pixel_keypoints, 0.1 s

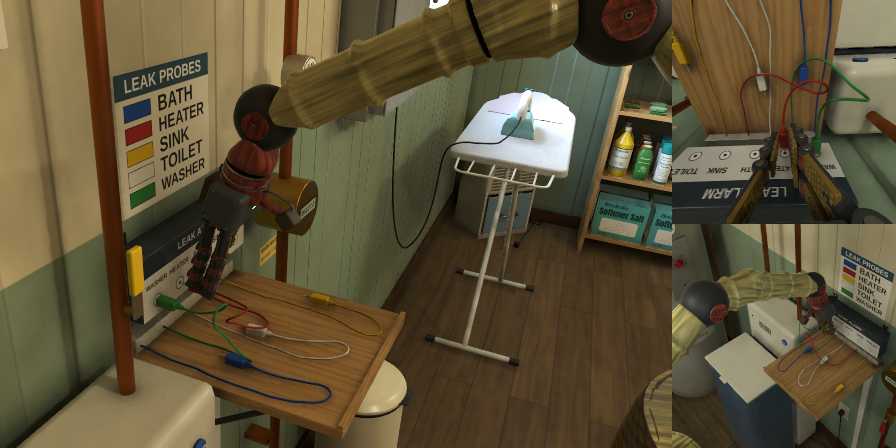R -191 81 922, -37 78 51, -36 38 -85, 14. Camera 589, 7 -90 -43

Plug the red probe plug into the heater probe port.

R391484503371573496364583509
